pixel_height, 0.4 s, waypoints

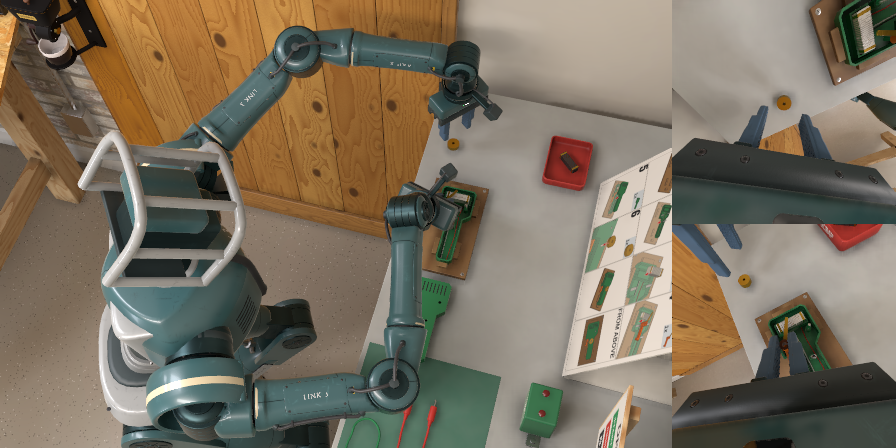R 89 1474 838, 35 77 54, 84 0 -55, 12. L 123 1463 1002, -2 100 -1, -86 -2 -51, 44. Base. Camera 1532, -7 88 47, 100 8 0

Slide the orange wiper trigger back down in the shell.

R442203045500491499488 L454127069 B500500500
